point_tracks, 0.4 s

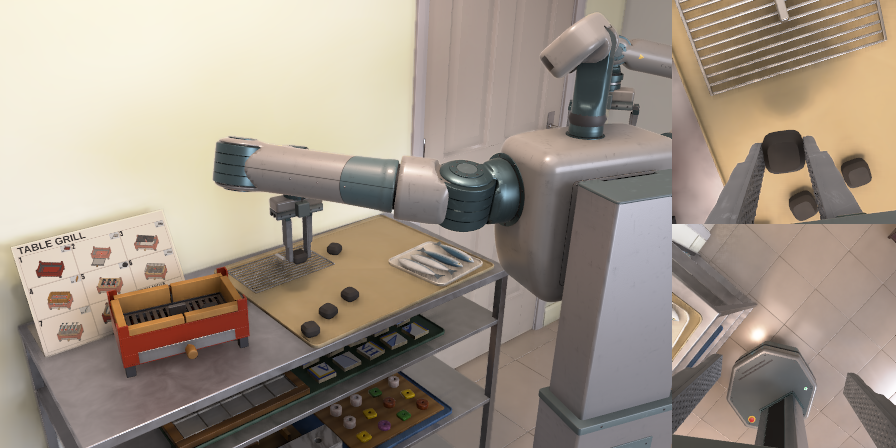R 668 -183 1663, 1 92 40, 93 13 -33, 128. L -98 79 1699, 2 92 40, 87 -21 45, 40. Base. Camera 873, -1 -92 -40
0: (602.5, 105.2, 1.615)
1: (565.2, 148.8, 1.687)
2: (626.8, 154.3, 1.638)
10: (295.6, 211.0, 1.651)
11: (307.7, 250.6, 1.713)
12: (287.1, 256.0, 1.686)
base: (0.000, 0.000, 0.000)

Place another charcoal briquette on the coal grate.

0: (602.5, 105.1, 1.614)
1: (565.1, 148.7, 1.687)
2: (626.8, 154.1, 1.638)
10: (249.7, 210.6, 1.567)
11: (262.4, 253.0, 1.626)
12: (243.4, 257.3, 1.605)
